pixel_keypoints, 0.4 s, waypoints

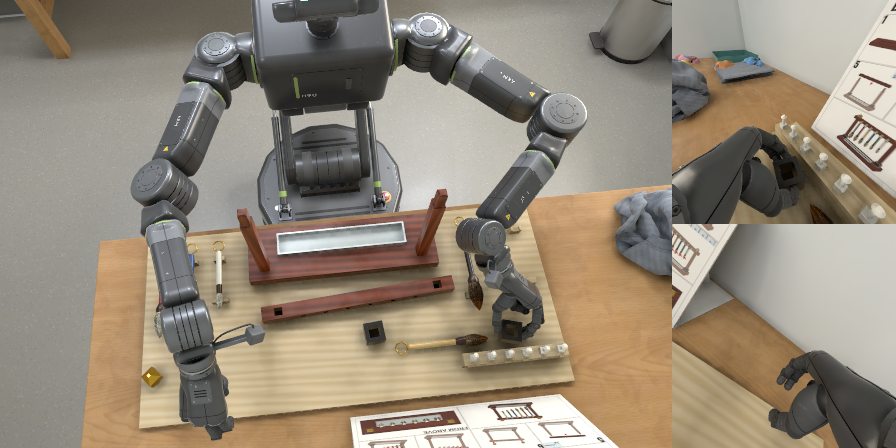R -203 331 939, 1 41 91, 10 91 -41, 34, tips 15 22 125, 24 71 125, 7 71 125, -10 40 65, -21 39 59. L 358 215 1052, -8 87 49, -99 -14 9, 35, tips 15 -21 124, 23 -70 125, 6 -71 125, -10 -40 63, -21 -40 57. Base. Camera 1090, -2 -41 -91

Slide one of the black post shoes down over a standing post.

R373760500t500500500i500500500m500499500r500500500l500500499 L700546432665615442685626441t502479495i500513497m500511497r500500497l500499497 B500500500
